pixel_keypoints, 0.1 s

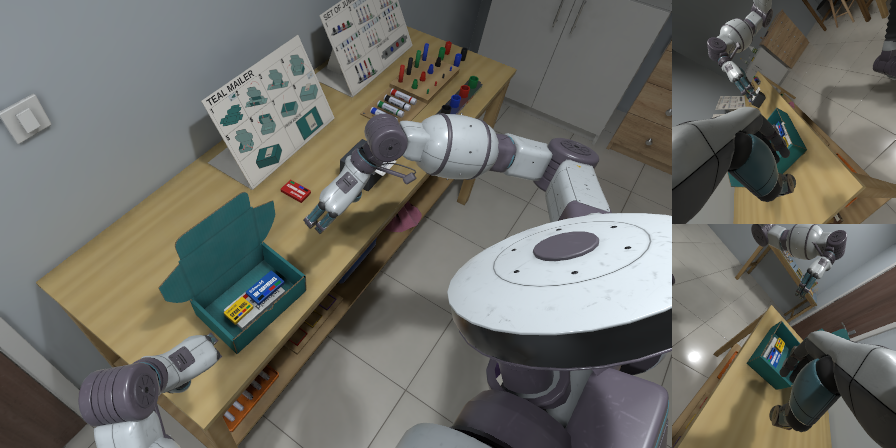R -17 -18 1220, -27 40 88, -68 57 -47, 52, tips 21 21 153, 30 94 154, 6 94 154. L -282 285 975, -27 39 88, -68 57 -46, 30, tips 21 -33 153, 30 -83 154, 5 -83 154. Base. Camera 1920, 2 -62 -79

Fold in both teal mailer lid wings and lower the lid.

R506455500t500500500 L357702500t500500500i500499500m501499500 B496509486
